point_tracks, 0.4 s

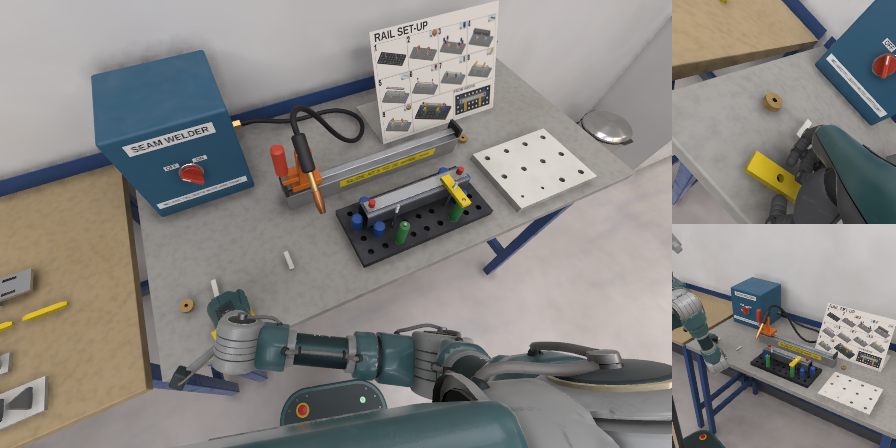R -226 221 683, 1 51 86, -62 -68 40, 22, tips 17 21 106, 17 72 108, 6 44 74, -10 41 66, -21 39 59. Base. Head -9 59. Camera 701, 0 -51 -86
0: (214.5, 308.1, 0.579)
1: (237.7, 330.4, 0.674)
2: (228.6, 315.3, 0.691)
3: (0.017, 0.021, 0.106)
4: (0.017, 0.072, 0.108)
5: (0.006, 0.044, 0.074)
6: (-0.010, 0.041, 0.066)
7: (-0.021, 0.039, 0.059)
base: (0.000, 0.000, 0.000)
head: (-0.150, 1.035)

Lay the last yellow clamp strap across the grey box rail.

0: (216.8, 309.5, 0.588)
1: (239.3, 331.3, 0.683)
2: (230.3, 316.4, 0.699)
4: (0.017, 0.073, 0.108)
